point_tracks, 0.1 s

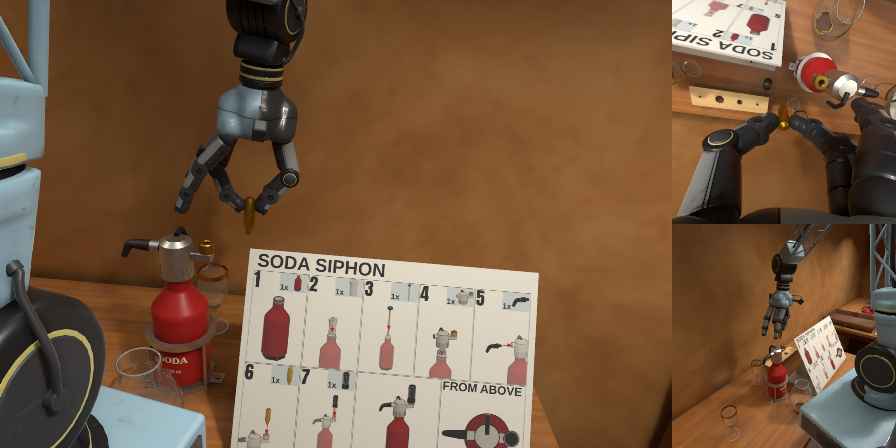R -132 -38 805, -15 89 43, -98 -9 -16, 11, tips 0 -19 175, 30 96 176, 0 16 177, -30 95 176. Camera 632, 7 -90 -43
0: (255.9, 122.5, 0.753)
1: (259.2, 199.5, 0.807)
2: (238.7, 197.4, 0.802)
3: (0.000, -0.019, 0.175)
4: (0.030, 0.096, 0.176)
5: (0.000, 0.016, 0.177)
6: (-0.030, 0.095, 0.176)

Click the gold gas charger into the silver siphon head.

0: (218.1, 109.9, 0.710)
1: (223.4, 192.2, 0.762)
2: (209.3, 191.2, 0.759)
3: (0.000, 0.000, 0.167)
5: (0.000, -0.012, 0.163)
6: (-0.030, 0.094, 0.176)
